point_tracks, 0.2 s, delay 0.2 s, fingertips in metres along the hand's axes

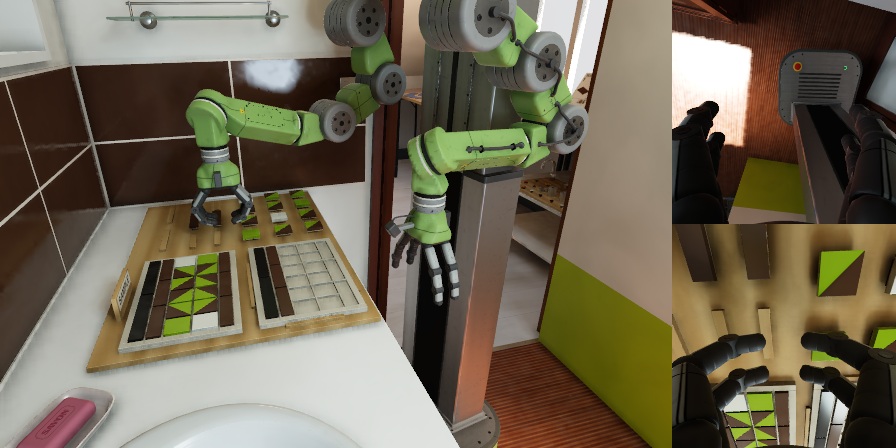R -259 -3 996, 3 92 40, 97 -12 21, 31, tips 18 -24 130, 18 23 130, -18 23 131, -18 -23 131. L 174 106 855, 2 91 41, -41 -37 83, 126, tips 18 74 147, 18 -74 147, -18 -74 147, -18 74 147. Base. Camera 456, -2 -91 -41
0: (217.0, 172.2, 0.948)
1: (212.9, 223.0, 0.991)
2: (235.1, 220.4, 1.001)
3 thumb: (0.018, -0.024, 0.130)
4 index: (0.018, 0.023, 0.130)
5 middle: (-0.018, 0.023, 0.131)
6 ring: (-0.018, -0.023, 0.131)
10: (426.3, 221.2, 0.806)
11: (402.2, 259.8, 0.916)
12: (445.0, 294.3, 0.794)
13 thumb: (0.018, 0.074, 0.147)
14 index: (0.018, -0.074, 0.147)
15 middle: (-0.018, -0.074, 0.147)
16 ring: (-0.018, 0.074, 0.147)
base: (0.000, 0.000, 0.000)

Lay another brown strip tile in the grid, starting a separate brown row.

0: (190.5, 167.3, 1.016)
1: (187.5, 214.9, 1.059)
2: (208.5, 212.7, 1.070)
3 thumb: (0.018, -0.023, 0.130)
5 middle: (-0.018, 0.023, 0.130)
6 ring: (-0.018, -0.024, 0.131)
10: (426.3, 221.2, 0.806)
11: (402.2, 259.9, 0.916)
12: (445.0, 294.4, 0.794)
